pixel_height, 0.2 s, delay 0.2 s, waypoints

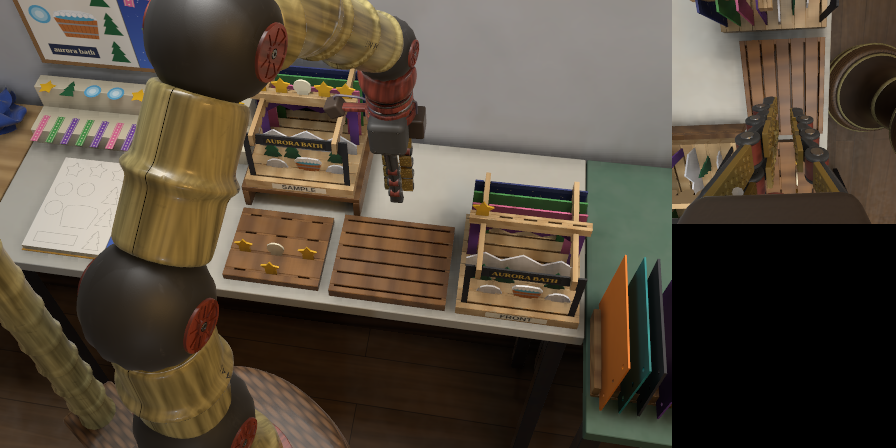R 38 953 766, 6 100 -1, -19 0 -98, 13. Base. Camera 1172, -5 81 59, 100 6 0

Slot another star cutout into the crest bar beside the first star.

R340207170500500497500 B501500500
